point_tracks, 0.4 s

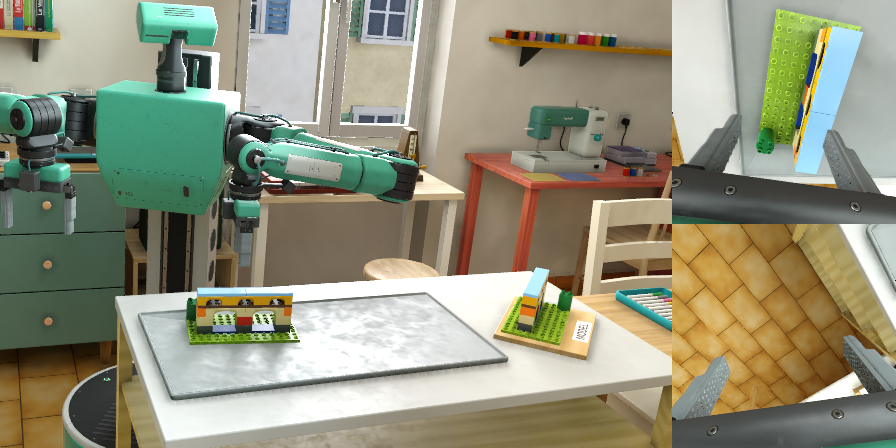R -573 1 1562, -9 95 29, 99 11 -6, 110. L -195 60 1673, -9 95 28, 24 30 -92, 79. Base. Camera 1514, 9 -95 -29
0: (36.3, 162.6, 1.528)
1: (4.9, 219.7, 1.566)
2: (70.4, 226.9, 1.559)
10: (244.3, 196.2, 1.639)
11: (244.0, 260.4, 1.627)
12: (237.7, 244.5, 1.719)
base: (0.000, 0.000, 0.000)

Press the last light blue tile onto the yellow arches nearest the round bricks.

0: (36.3, 163.2, 1.528)
1: (4.9, 220.2, 1.566)
2: (70.4, 227.5, 1.559)
10: (264.0, 169.2, 1.681)
11: (264.7, 234.0, 1.656)
12: (255.4, 215.1, 1.776)
